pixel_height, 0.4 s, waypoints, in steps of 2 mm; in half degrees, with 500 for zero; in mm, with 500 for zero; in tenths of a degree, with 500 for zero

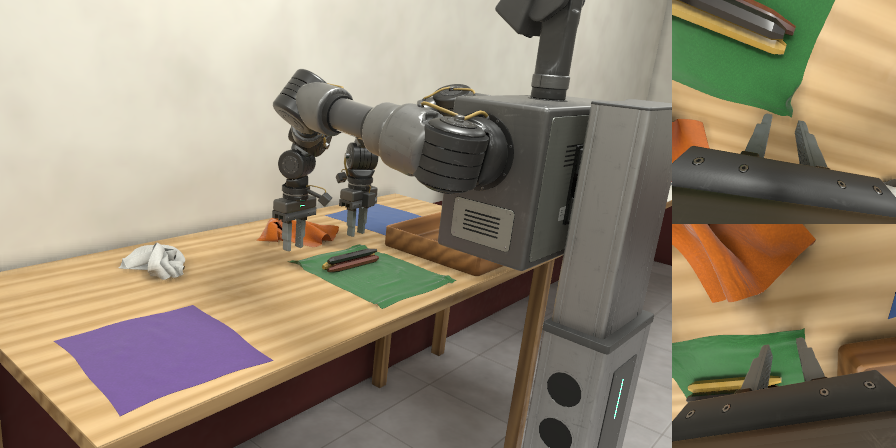R 90 493 1631, 0 100 0, 64 0 77, 35. L -74 494 1479, 0 100 0, -65 0 -76, 33. Base. Camera 1346, 2 28 96, 100 -7 0

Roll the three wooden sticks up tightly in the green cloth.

R355234419501514500500 L294248419500513500500 B500500500
